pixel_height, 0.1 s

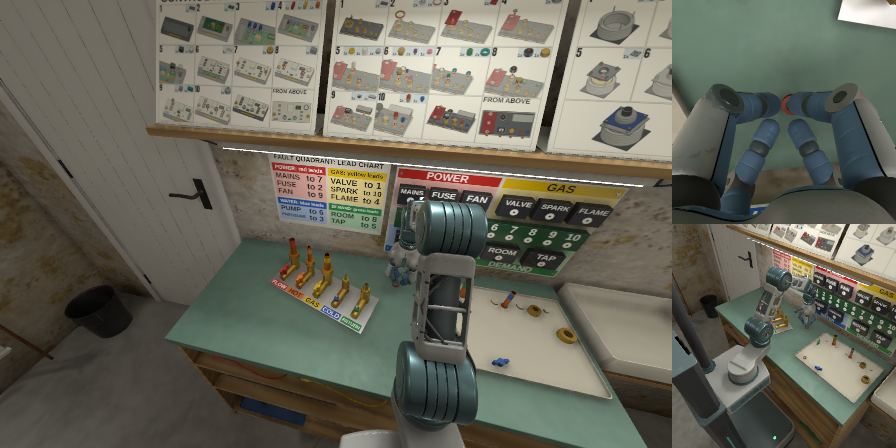R 230 675 559, 0 100 -1, -37 1 93, 18, tips 0 -18 158, 19 0 158, 0 19 158, -19 0 158. Base. Camera 735, 0 61 79, 100 0 0

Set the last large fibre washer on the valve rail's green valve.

R398274061501498500498t500500500i499500500m500499500r502500500 B500500500
